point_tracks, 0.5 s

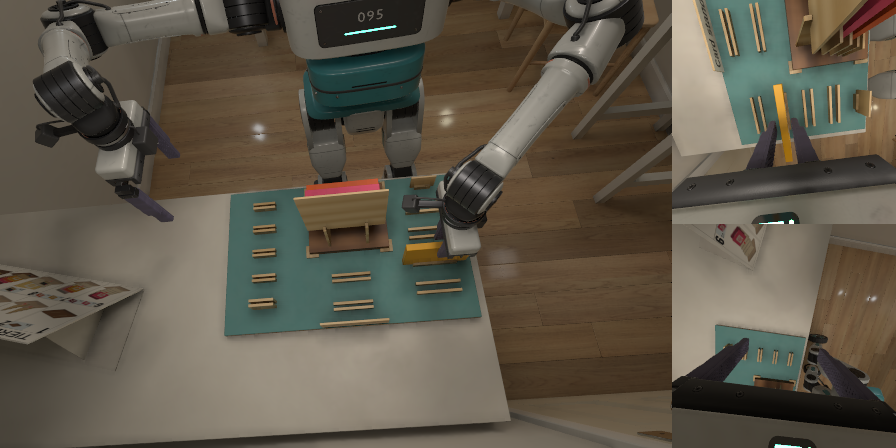R -325 -78 734, 8 36 93, -7 -93 37, 128. L 220 42 785, 8 37 93, -6 -93 37, 27. Base. Camera 888, -8 -37 -93
0: (131.1, 149.1, 0.623)
1: (163.4, 218.1, 0.707)
2: (170.9, 150.3, 0.761)
10: (453.4, 221.9, 0.674)
11: (439.5, 232.7, 0.794)
12: (443.4, 254.3, 0.776)
base: (0.000, 0.000, 0.000)

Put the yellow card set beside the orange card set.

0: (131.1, 149.0, 0.623)
1: (163.3, 218.0, 0.707)
2: (170.9, 150.2, 0.761)
10: (453.3, 222.5, 0.676)
11: (440.1, 237.2, 0.793)
12: (442.5, 250.5, 0.782)
